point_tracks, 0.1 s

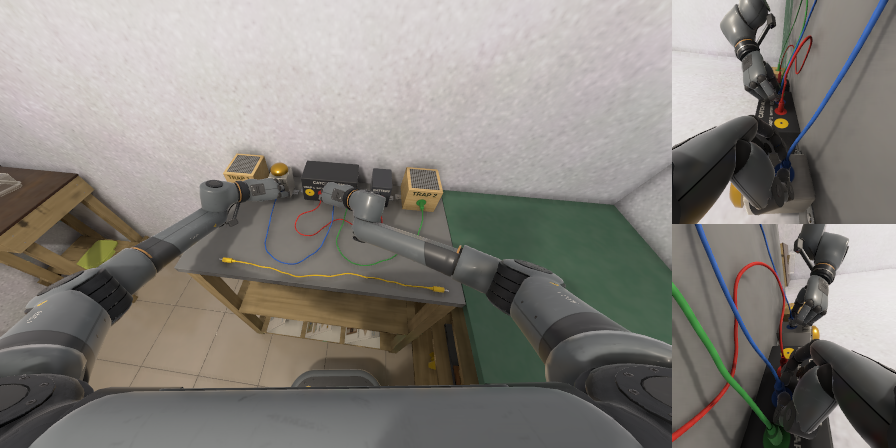R -5 -95 778, 6 -17 98, -96 -28 1, 2, tips 17 33 108, 25 56 108, 6 45 63, -14 43 56. L -201 -113 795, 17 -18 97, -97 13 19, 2, tips 16 -33 108, 25 -56 109, 6 -46 63, -14 -43 56. Camera 1448, 0 -62 -79
0: (330.7, 197.7, 0.660)
1: (336.4, 196.5, 0.777)
2: (330.5, 194.8, 0.778)
3: (0.017, 0.033, 0.108)
4: (0.025, 0.056, 0.108)
5: (0.006, 0.045, 0.063)
6: (-0.014, 0.043, 0.056)
10: (262.2, 192.8, 0.679)
11: (275.6, 191.7, 0.797)
12: (281.2, 190.7, 0.793)
13: (0.016, -0.033, 0.108)
14: (0.025, -0.056, 0.109)
15: (0.006, -0.046, 0.063)
16: (-0.014, -0.043, 0.056)

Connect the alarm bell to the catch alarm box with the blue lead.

0: (331.3, 196.1, 0.667)
1: (336.7, 195.1, 0.785)
2: (331.2, 193.5, 0.785)
3: (0.021, 0.057, 0.094)
4: (0.024, 0.034, 0.093)
6: (-0.014, 0.043, 0.057)
10: (262.7, 191.2, 0.685)
11: (276.1, 190.3, 0.803)
12: (281.3, 189.4, 0.799)
13: (0.022, -0.058, 0.094)
14: (0.023, -0.034, 0.092)
15: (0.006, -0.045, 0.063)
